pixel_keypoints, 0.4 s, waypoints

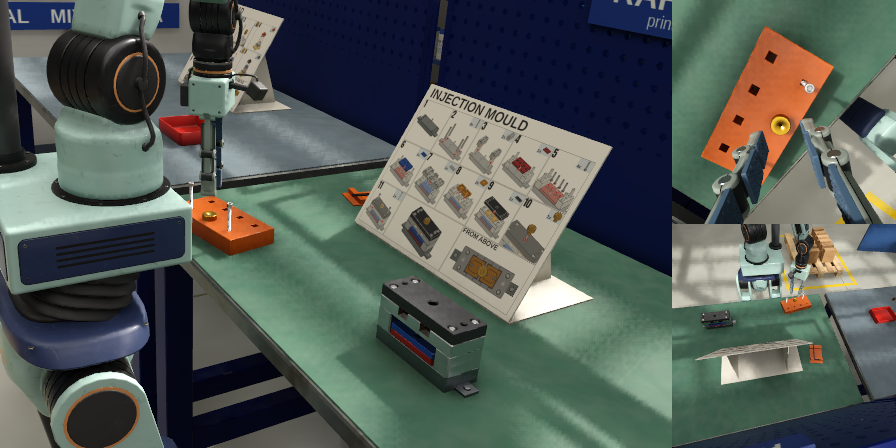R -216 -78 1284, -7 93 37, -5 37 -93, 38. Base. Camera 548, 8 -92 -39

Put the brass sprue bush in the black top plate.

R375377519377465520371483521 B500500500
